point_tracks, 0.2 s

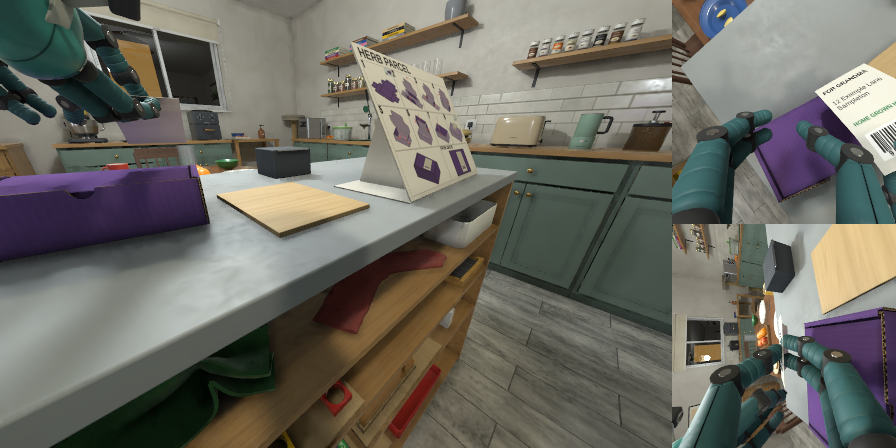R -238 -150 269, -12 4 99, 24 97 -1, 0, tips 0 -9 145, 12 5 146, -12 4 146. L -354 -144 279, -12 70 70, 99 11 7, 26, tips 0 22 145, 12 -21 147, -12 -21 147. Base. Camera 250, 0 -92 -38
0: (1.1, -8.6, 0.150)
1: (134.6, 89.7, 0.269)
2: (138.5, 105.8, 0.269)
3: (0.000, -0.009, 0.145)
4: (0.012, 0.005, 0.146)
5: (-0.012, 0.004, 0.146)
10: (-54.9, -38.4, 0.195)
11: (70.9, 110.5, 0.281)
12: (31.0, 105.3, 0.278)
13: (0.000, 0.022, 0.145)
14: (0.012, -0.021, 0.147)
15: (-0.012, -0.021, 0.147)
base: (0.000, 0.000, 0.000)

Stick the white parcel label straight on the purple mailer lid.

0: (-125.6, -19.5, 0.120)
1: (90.0, 95.7, 0.239)
2: (94.4, 113.9, 0.239)
3: (0.000, 0.000, 0.141)
4: (0.012, -0.003, 0.143)
5: (-0.012, -0.002, 0.143)
10: (-55.0, -38.4, 0.195)
11: (71.1, 110.5, 0.281)
12: (30.9, 105.3, 0.278)
